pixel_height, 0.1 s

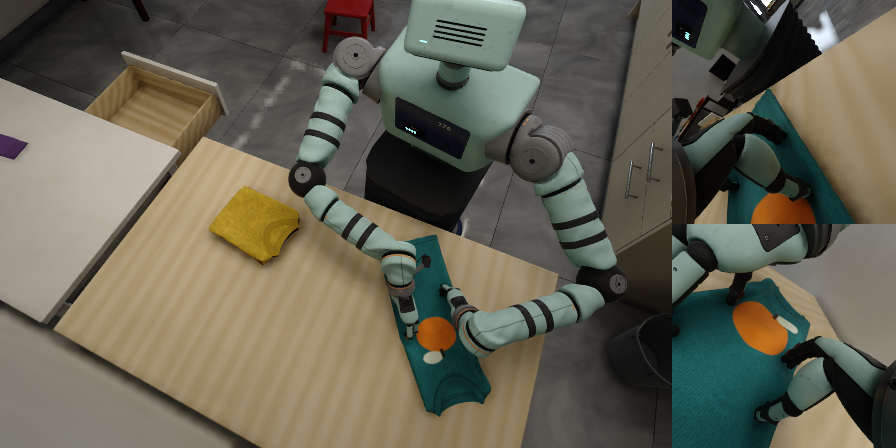R 159 979 220, 0 100 0, 21 0 -98, 66, tips 13 0 105, 18 79 106, 3 78 105. L 277 977 246, 0 100 1, 20 0 -98, 66, tips 12 0 105, 18 -78 105, 3 -79 105. Base. Camera 995, -2 89 45, 100 2 0

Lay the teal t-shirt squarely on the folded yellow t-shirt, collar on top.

R404318014500500500499t500500500m500500500 L450307016500500500499t500500500i500500500m500500500 B500500500
